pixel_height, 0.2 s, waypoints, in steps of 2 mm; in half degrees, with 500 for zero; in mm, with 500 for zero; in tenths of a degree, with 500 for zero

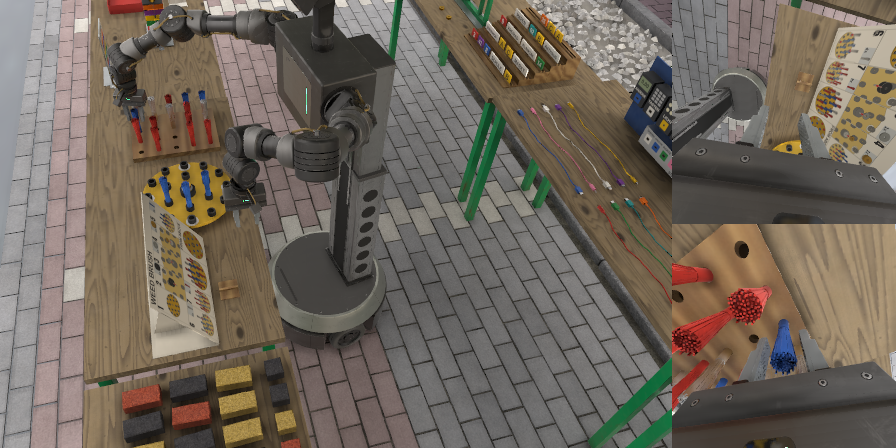R -714 1450 1778, 0 100 0, -100 0 -1, 42. L -194 1219 1063, 0 100 0, -97 0 -25, 42. Base. Camera 2343, 3 75 66, 100 -4 0

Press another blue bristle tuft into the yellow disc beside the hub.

R135117446500500500471 L246220562
